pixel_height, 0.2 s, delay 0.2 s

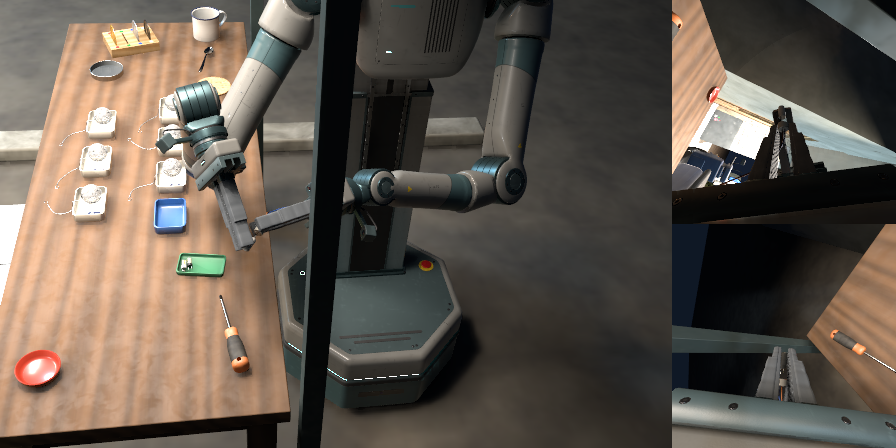R -103 887 936, 37 60 -71, -41 79 46, 11. L -76 881 973, -81 -9 -58, 39 -82 -43, 16. Camera 1148, 4 67 75, 100 -6 0

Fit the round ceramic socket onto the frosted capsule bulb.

R244238262498497498489 L260224267500500500484
